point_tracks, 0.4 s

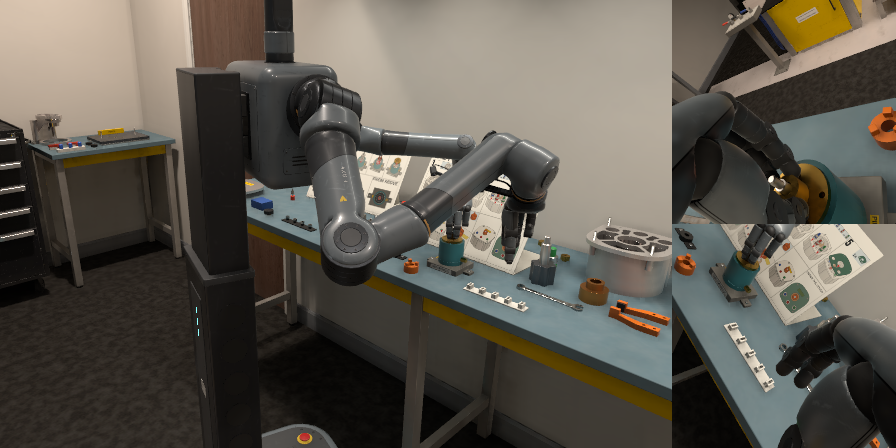R 354 48 1074, -1 94 34, 32 -32 89, 72, tips 17 2 124, 28 90 125, 6 91 125, -13 40 66. L 327 23 1481, -3 96 27, 23 -25 94, 15, tips 18 -29 123, 25 -61 125, 6 -59 124, -14 -42 57. Base. Camera 1443, 1 -94 -34
0: (516.6, 190.0, 1.032)
1: (508.5, 255.3, 1.033)
2: (509.6, 238.8, 1.115)
3: (0.017, 0.002, 0.124)
4: (0.028, 0.090, 0.125)
5: (0.006, 0.091, 0.125)
6: (-0.013, 0.040, 0.066)
10: (455.4, 189.2, 1.449)
11: (451.6, 229.5, 1.498)
12: (451.4, 232.9, 1.465)
13: (0.018, -0.029, 0.123)
14: (0.025, -0.061, 0.125)
15: (0.006, -0.059, 0.124)
16: (-0.014, -0.042, 0.057)
base: (0.000, 0.000, 0.000)

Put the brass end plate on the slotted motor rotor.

0: (516.3, 189.8, 1.033)
1: (508.3, 255.0, 1.033)
2: (509.4, 238.6, 1.115)
4: (0.027, 0.091, 0.125)
10: (454.9, 189.6, 1.450)
11: (451.0, 230.6, 1.491)
12: (450.9, 232.5, 1.472)
13: (0.019, -0.045, 0.118)
14: (0.024, -0.050, 0.122)
15: (0.006, -0.055, 0.122)
16: (-0.013, -0.042, 0.057)
